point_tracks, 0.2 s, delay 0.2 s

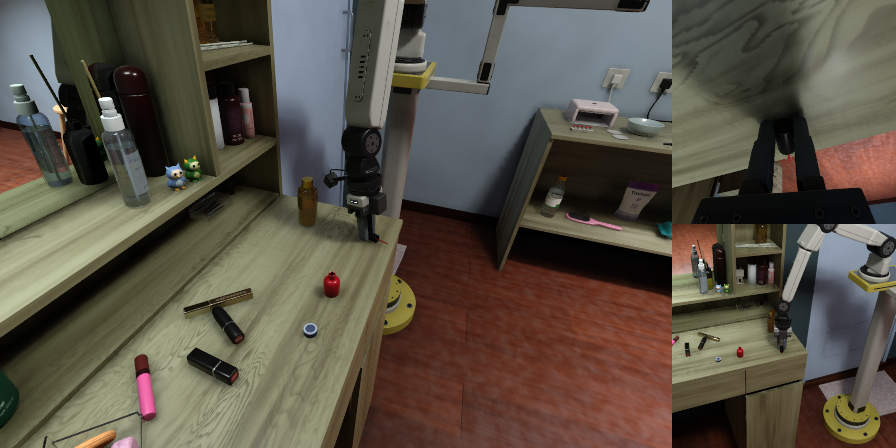R 65 16 716, 10 88 46, 63 -41 66, 15. Camera 425, 3 -83 -56
0: (362.6, 176.3, 0.661)
1: (361.4, 234.5, 0.705)
2: (370.8, 227.4, 0.728)

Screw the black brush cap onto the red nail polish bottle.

0: (363.7, 159.7, 0.628)
1: (364.3, 219.0, 0.682)
2: (369.1, 214.4, 0.696)
